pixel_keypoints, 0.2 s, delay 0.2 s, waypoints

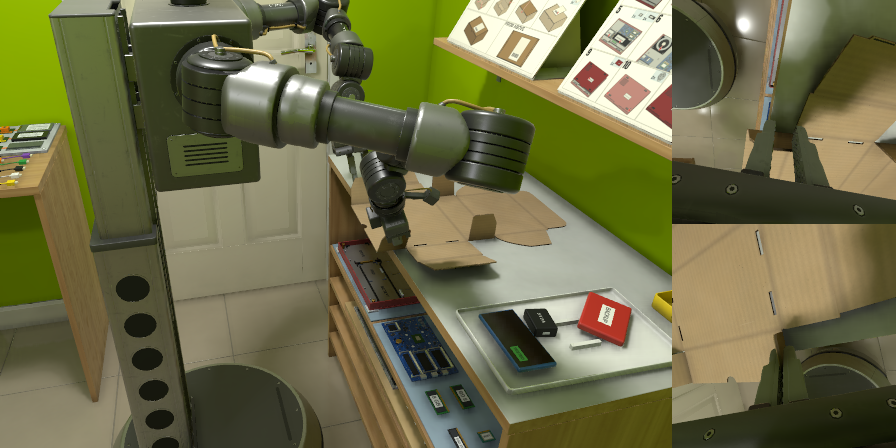R 127 29 1157, 21 55 81, 21 78 -59, 2. L 64 -117 1385, 18 91 37, 96 -24 13, 20. Base. Camera 633, 1 -87 -49

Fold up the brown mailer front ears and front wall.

R551470500557514499559523502 L523385467540453463523458463 B501500500
